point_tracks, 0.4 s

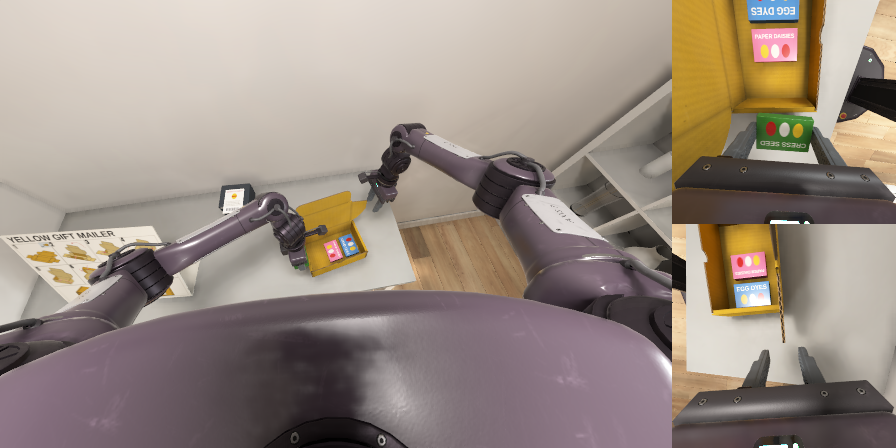R 136 -74 824, -18 54 82, -36 -82 45, 40. L -122 110 763, -1 46 89, 26 86 -45, 74. Base. Camera 841, 0 -46 -89
0: (383.9, 180.0, 0.725)
1: (375.6, 209.2, 0.810)
2: (368.5, 196.5, 0.837)
10: (293.6, 241.5, 0.656)
11: (301.7, 268.3, 0.742)
12: (296.6, 242.9, 0.784)
base: (0.000, 0.000, 0.000)

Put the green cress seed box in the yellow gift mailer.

0: (384.2, 180.1, 0.725)
1: (375.9, 209.2, 0.810)
2: (368.7, 196.6, 0.838)
10: (312.2, 232.7, 0.681)
11: (319.5, 259.0, 0.767)
12: (311.0, 236.3, 0.807)
